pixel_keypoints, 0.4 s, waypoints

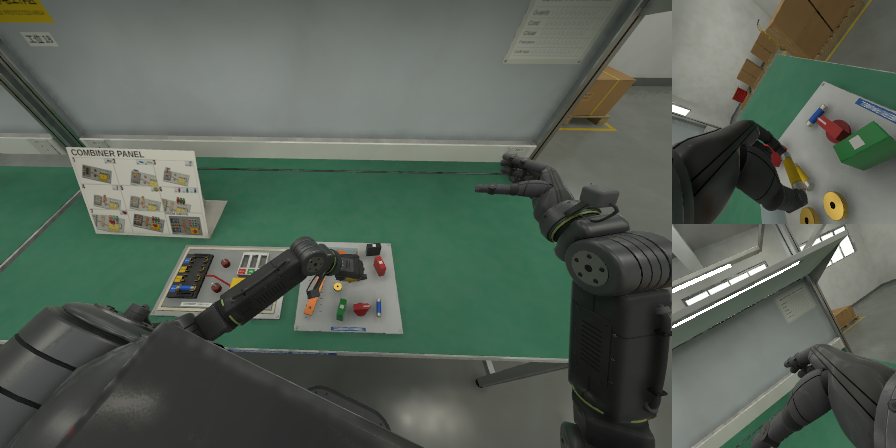R 279 -89 419, -66 -39 65, 72 -59 37, 81, tips 13 -10 103, 18 89 104, 3 90 105, -11 90 102, -24 88 86. L 45 155 684, 6 43 90, -100 3 5, 32, tips 13 -8 105, 13 -66 105, 5 -38 53, -8 -35 48, -18 -34 43. Base. Camera 1548, 0 -64 -77

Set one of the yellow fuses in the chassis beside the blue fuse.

R748454500 L471557478469572483481573486t500487499i501512498m500501501r500500500l500500500 B500500500
